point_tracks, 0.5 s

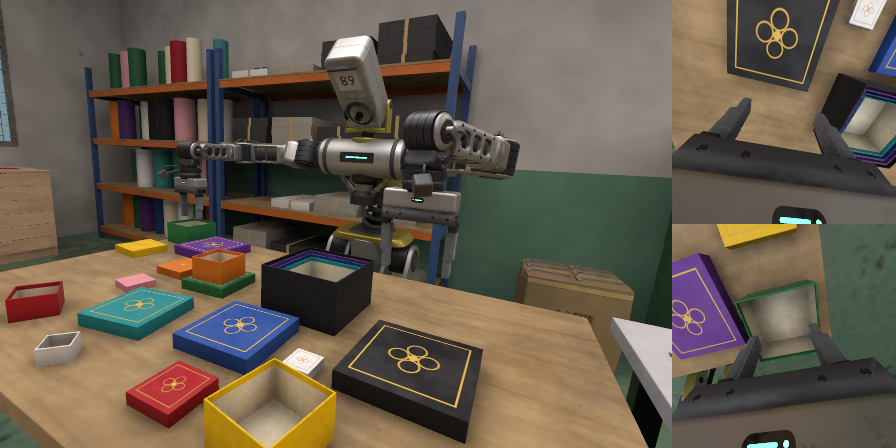R -485 -33 1115, -5 98 19, -84 -14 52, 67. L 129 65 542, -5 98 18, -88 -13 46, 88. Base. Camera 1097, 5 -98 -19
0: (189.5, 177.1, 1.092)
1: (198.9, 214.8, 1.093)
2: (182.8, 211.4, 1.138)
10: (421.3, 189.4, 0.520)
11: (382.7, 256.9, 0.567)
12: (448.0, 269.4, 0.517)
base: (0.000, 0.000, 0.000)

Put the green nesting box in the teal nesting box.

0: (189.8, 186.9, 1.099)
1: (198.9, 224.4, 1.098)
2: (183.0, 220.7, 1.144)
10: (421.3, 189.3, 0.520)
11: (382.7, 256.9, 0.567)
12: (447.9, 269.4, 0.517)
